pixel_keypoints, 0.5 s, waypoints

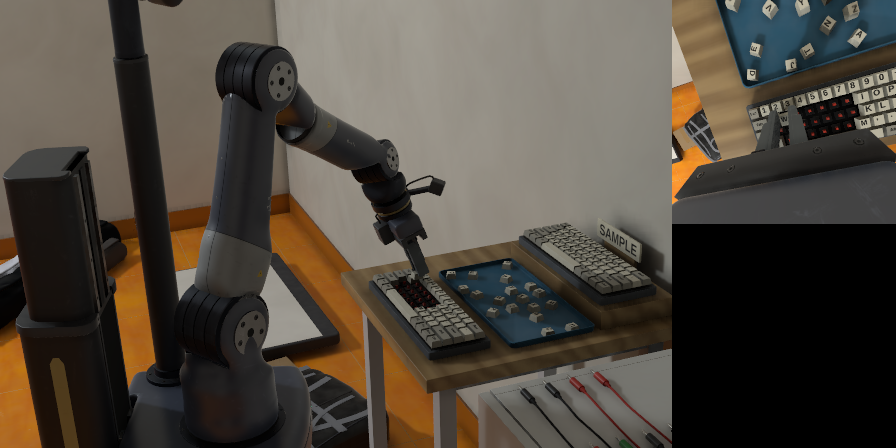R 150 76 1834, 38 82 43, 30 33 -90, 15. Camera 816, -6 -93 -37

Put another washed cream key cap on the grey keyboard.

R558486502578562500584571503
